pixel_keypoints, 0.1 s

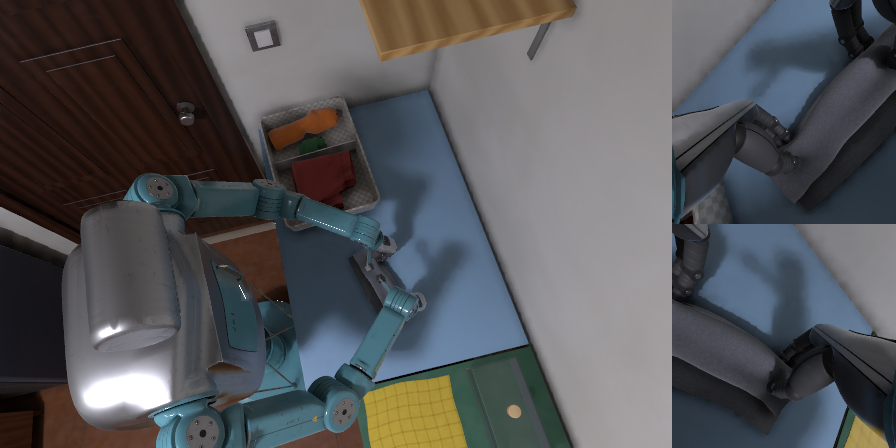R 194 254 1199, -28 46 84, 91 -16 39, 22, tips 15 26 125, 21 64 126, 4 61 126. L 122 107 1261, -28 47 84, -91 16 -39, 20, tips 16 -26 125, 21 -60 126, 4 -61 126. Base. Camera 2044, -7 -37 -93

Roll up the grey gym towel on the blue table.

R582607501560627503567624498t500501500i500493499m500494499 L553526502534551504540549499t500497499i500507499m500506500 B500500500
